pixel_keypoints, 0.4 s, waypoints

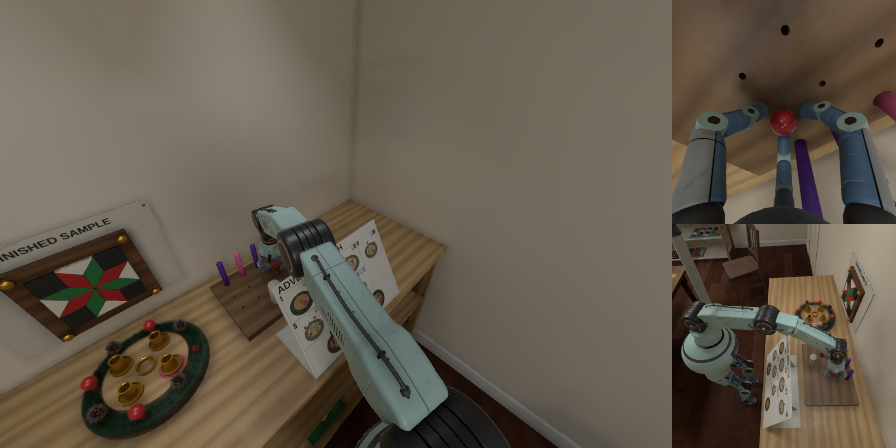R -237 163 999, -4 73 69, -90 -33 30, 43, tips 0 -30 147, 25 15 147, -26 15 146. Base. Camera 782, 0 -80 -60

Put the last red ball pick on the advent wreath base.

R435530500444564502433557498t500505500i494497500m504498500 B500501500
